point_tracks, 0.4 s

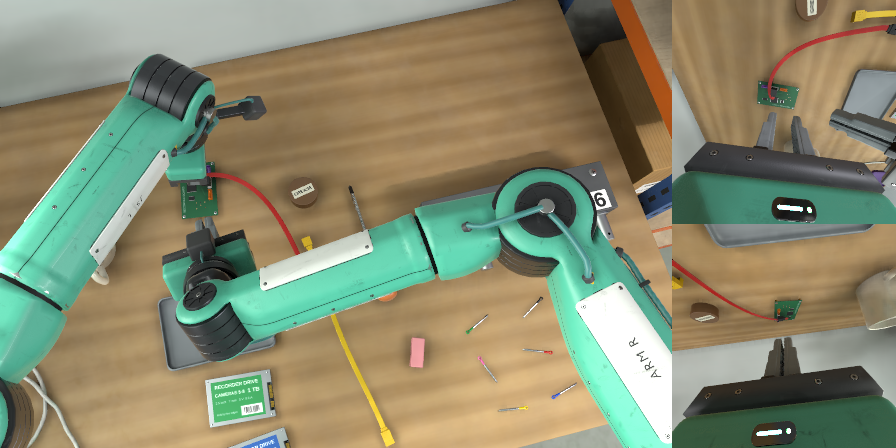R -189 6 810, -25 -50 83, -94 32 -9, 3. L -207 -81 813, -13 29 95, 12 95 -27, 23. Camera 898, 0 -27 -96
0: (210.2, 274.8, 0.711)
1: (212.2, 224.6, 0.811)
2: (197.1, 229.6, 0.809)
10: (181.7, 130.3, 0.699)
11: (192.8, 181.0, 0.807)
12: (191.3, 153.6, 0.818)

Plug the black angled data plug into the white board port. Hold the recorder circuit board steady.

done
